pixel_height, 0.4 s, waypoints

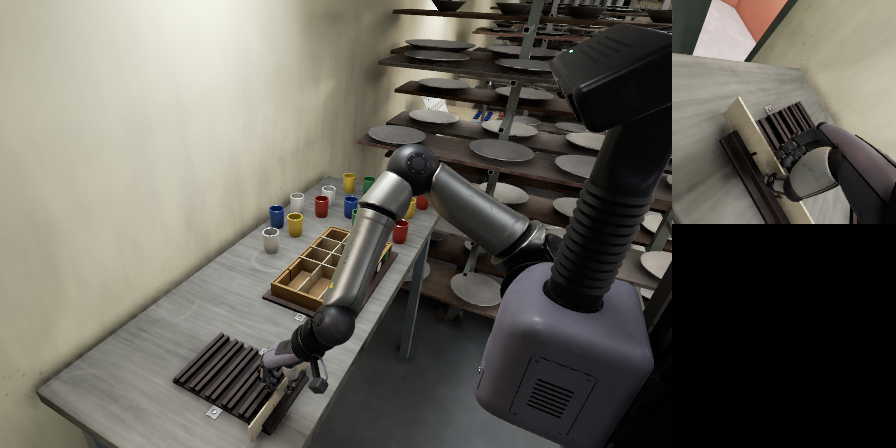R -83 646 490, 0 100 0, -97 0 23, 17, tips 13 25 104, 18 54 105, 3 55 105, -10 54 102. Base. Camera 696, 2 50 86, 100 -4 0

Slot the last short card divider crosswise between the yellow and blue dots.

R279389042500500500498t500502501i500498500m500498500r499498500 B500500500
